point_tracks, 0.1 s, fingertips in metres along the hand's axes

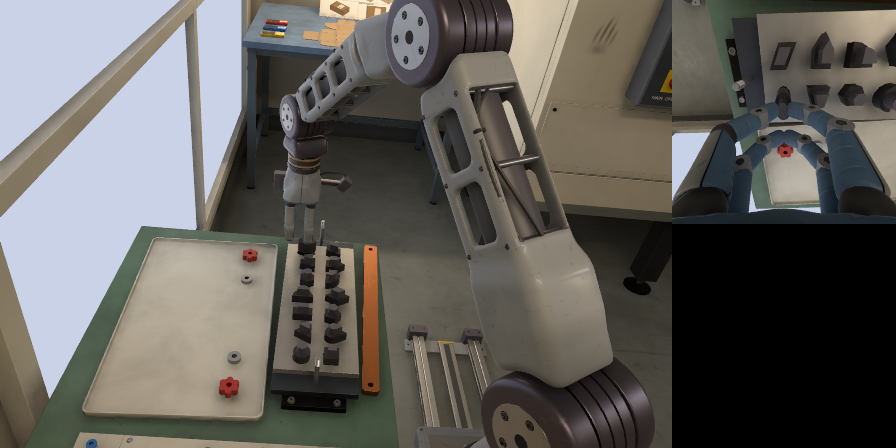R -74 19 1065, -10 83 55, 0 56 -83, 6, tips 18 -12 146, 18 11 146, -18 5 146, -18 -6 145. Base. Camera 1518, 10 -82 -56
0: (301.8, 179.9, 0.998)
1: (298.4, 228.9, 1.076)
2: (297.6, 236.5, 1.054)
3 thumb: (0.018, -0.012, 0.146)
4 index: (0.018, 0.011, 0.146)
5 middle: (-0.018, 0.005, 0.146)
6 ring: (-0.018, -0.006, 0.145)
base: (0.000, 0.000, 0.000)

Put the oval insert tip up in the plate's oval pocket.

0: (301.2, 180.7, 0.999)
1: (297.7, 230.5, 1.073)
2: (297.1, 236.2, 1.057)
3 thumb: (0.018, 0.000, 0.141)
4 index: (0.018, -0.006, 0.138)
5 middle: (-0.018, -0.011, 0.137)
6 ring: (-0.018, 0.009, 0.137)
